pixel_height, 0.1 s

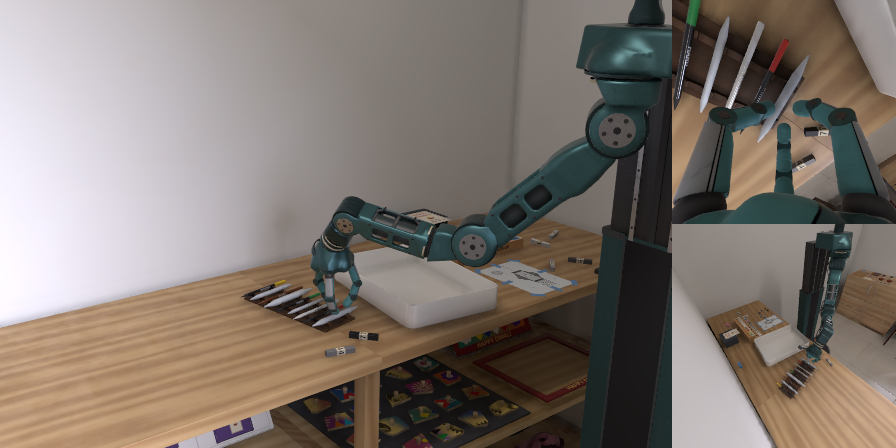R 3 694 1617, 10 99 10, 73 -1 -68, 25, tips 0 -21 152, 18 10 152, -18 10 152. Base. Camera 747, 0 30 95, 100 0 0

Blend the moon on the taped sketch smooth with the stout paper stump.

R336305047500500500501t500500500i500501500m500501500 B500500500
